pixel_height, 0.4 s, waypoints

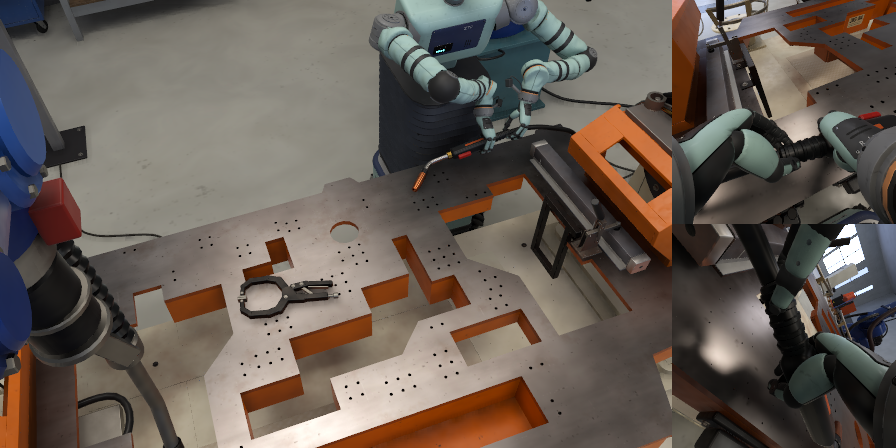R 410 1399 1549, -19 98 -10, 23 -5 -97, 4, tips 14 28 101, 17 46 100, 3 43 106. L 487 1341 1569, -57 82 7, -31 -29 90, 16, tips 12 -27 103, 17 -55 105, 3 -55 105. Base. Camera 1435, -5 75 66, 100 6 0

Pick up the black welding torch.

R482150035500501501496t501526488i500503502m503475483 L506131094500500500503t500501500i500499500m500499500 B500500500
